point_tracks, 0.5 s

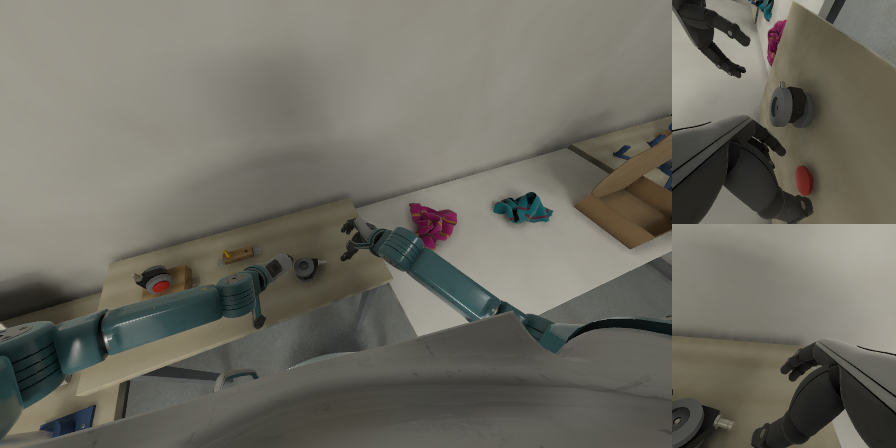R 26 55 641, -50 48 72, 8 -80 59, 76, tips 15 1 124, 22 92 125, 4 92 125. L -181 128 668, -36 15 92, -76 53 -39, 42, tips 15 -8 124, 15 -86 125, 7 -44 74. Base. Camera 651, 0 -59 -80
0: (370.0, 221.7, 0.555)
1: (343.3, 257.1, 0.613)
2: (345.2, 228.3, 0.670)
3: (0.015, 0.001, 0.124)
4: (0.022, 0.092, 0.125)
5: (0.004, 0.092, 0.125)
10: (279.7, 267.1, 0.557)
11: (265.2, 272.4, 0.656)
12: (283.1, 259.9, 0.680)
13: (0.015, -0.008, 0.124)
14: (0.015, -0.086, 0.125)
15: (0.007, -0.044, 0.074)
base: (0.000, 0.000, 0.000)

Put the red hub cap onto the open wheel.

0: (369.9, 221.8, 0.555)
1: (343.2, 257.2, 0.613)
2: (345.1, 228.4, 0.670)
3: (0.015, 0.002, 0.124)
4: (0.021, 0.093, 0.125)
5: (0.004, 0.093, 0.125)
10: (278.9, 266.5, 0.571)
11: (265.8, 271.1, 0.671)
12: (281.5, 260.2, 0.692)
13: (0.015, -0.012, 0.124)
14: (0.015, -0.081, 0.125)
15: (0.006, -0.044, 0.074)
